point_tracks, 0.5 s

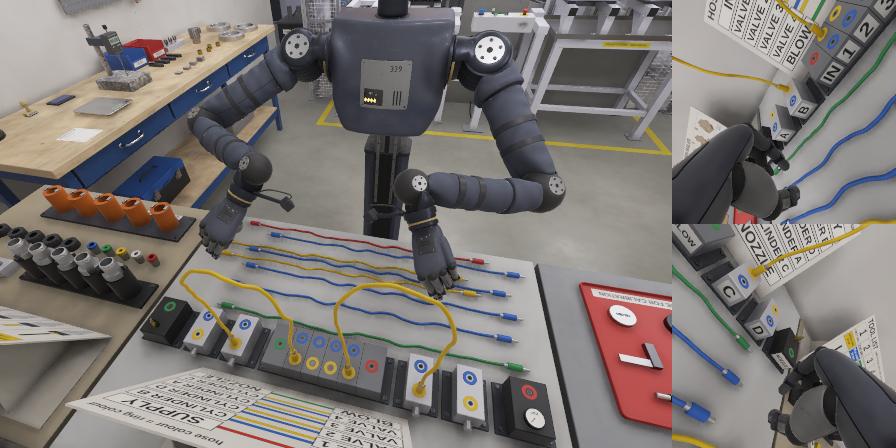R -279 63 784, -40 59 71, -34 62 -71, 10, tips 15 29 124, 15 65 125, 7 44 74, -10 41 66, -22 39 60. L 216 135 679, 47 71 53, 15 -65 74, 11, tips 15 -29 124, 15 -65 125, 6 -44 75, -10 -41 66, -22 -40 59. Base. Camera 674, -4 -72 -70
0: (228.6, 219.6, 0.699)
1: (224.2, 244.7, 0.794)
2: (216.9, 253.1, 0.773)
3: (0.015, 0.029, 0.124)
4: (0.015, 0.065, 0.125)
5: (0.007, 0.044, 0.074)
6: (-0.010, 0.041, 0.066)
7: (-0.022, 0.039, 0.060)
10: (417.9, 249.3, 0.616)
11: (436.3, 281.3, 0.691)
12: (437.5, 292.9, 0.668)
13: (0.015, -0.029, 0.124)
14: (0.015, -0.065, 0.125)
15: (0.006, -0.044, 0.075)
16: (-0.010, -0.041, 0.066)
17: (-0.022, -0.040, 0.059)
base: (0.000, 0.000, 0.000)

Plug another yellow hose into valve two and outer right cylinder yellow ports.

0: (244.5, 222.5, 0.766)
1: (224.7, 237.7, 0.851)
2: (218.7, 245.6, 0.829)
3: (0.015, 0.028, 0.124)
4: (0.015, 0.066, 0.125)
5: (0.007, 0.043, 0.074)
7: (-0.021, 0.039, 0.059)
10: (435.3, 251.0, 0.677)
11: (468.0, 276.9, 0.728)
12: (469.1, 287.9, 0.705)
13: (0.015, -0.028, 0.125)
17: (-0.021, -0.039, 0.059)
